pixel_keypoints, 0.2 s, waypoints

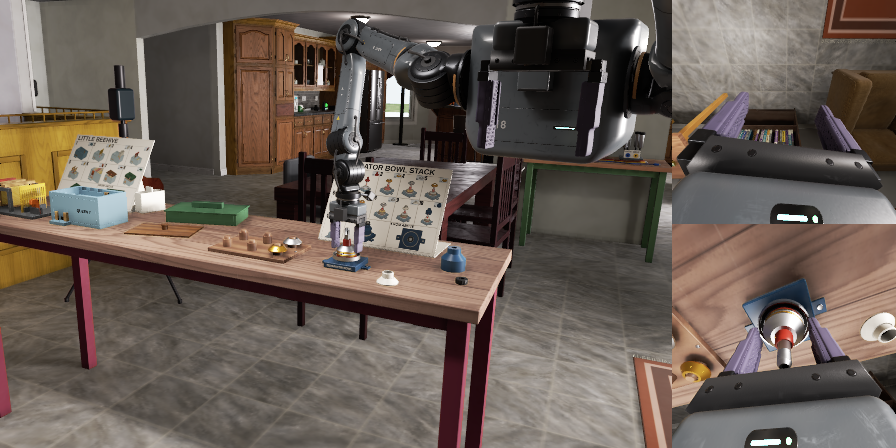R 30 60 1547, -2 97 24, 82 15 -55, 66. L 215 -91 604, -2 97 24, 82 16 -55, 94. Base. Camera 487, 2 -97 -24

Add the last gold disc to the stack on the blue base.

R511451495496510497525518494 L707201500 B500500500
